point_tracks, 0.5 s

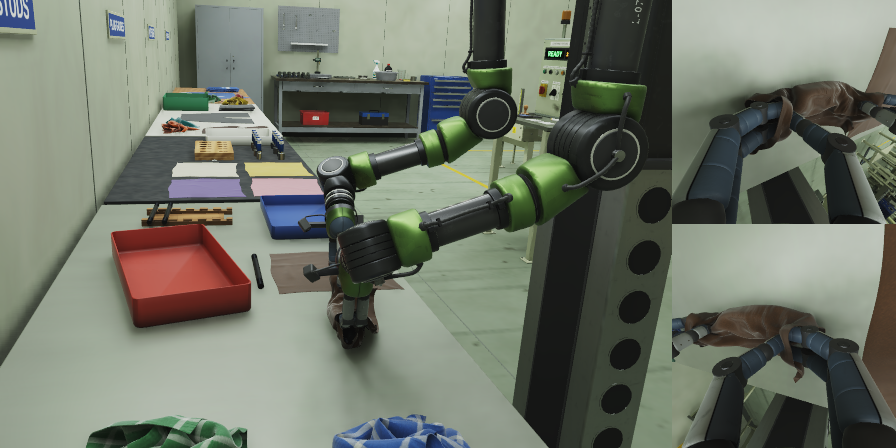R 10 113 1162, 1 99 -15, -10 15 98, 0, tips 0 -6 143, 12 6 143, -12 5 140. L 24 158 1016, -7 74 66, -8 -67 74, 0, tips 0 8 144, 12 -5 141, -12 -4 140. Base. Camera 1316, 4 -96 -29
0: (339.5, 220.3, 1.180)
1: (340.5, 280.1, 1.152)
2: (339.4, 280.6, 1.172)
3: (0.000, -0.006, 0.143)
4: (0.012, 0.006, 0.143)
5: (-0.012, 0.005, 0.140)
10: (355.8, 265.8, 0.937)
11: (348.5, 309.7, 1.024)
12: (349.6, 318.8, 1.009)
13: (0.000, 0.008, 0.144)
14: (0.012, -0.005, 0.141)
15: (-0.012, -0.004, 0.140)
base: (0.000, 0.000, 0.000)

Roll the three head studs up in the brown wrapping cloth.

0: (339.7, 213.2, 1.175)
1: (340.6, 273.1, 1.147)
2: (339.5, 273.7, 1.167)
3: (0.000, 0.003, 0.139)
4: (0.012, -0.005, 0.136)
5: (-0.012, -0.007, 0.133)
10: (356.4, 256.7, 0.933)
11: (349.0, 301.5, 1.020)
12: (350.1, 310.5, 1.005)
13: (0.000, -0.002, 0.140)
14: (0.012, 0.004, 0.137)
15: (-0.012, 0.008, 0.133)
